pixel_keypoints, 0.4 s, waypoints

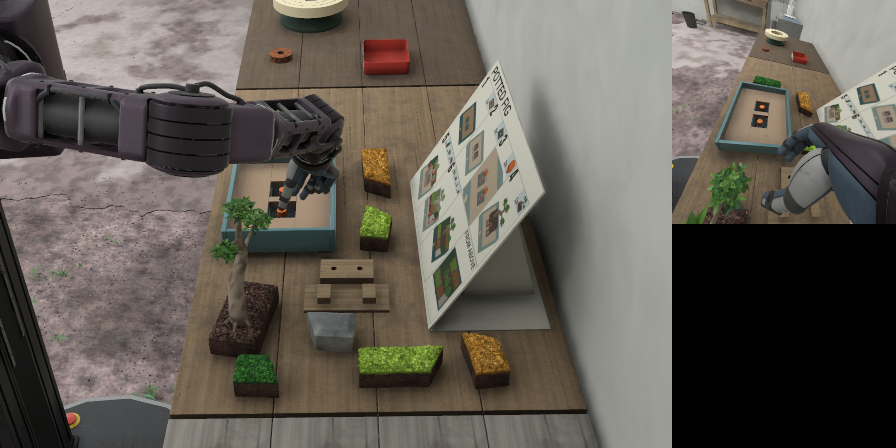R -68 -42 1351, -39 76 51, 41 -35 84, 46, tips 12 10 105, 20 68 105, 5 68 105, -8 34 55, -18 33 50. Base. Camera 957, -2 -80 -59

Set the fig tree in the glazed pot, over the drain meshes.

R472520488410602471421580474t500500500m500500500r500500500l500500499 B500500500
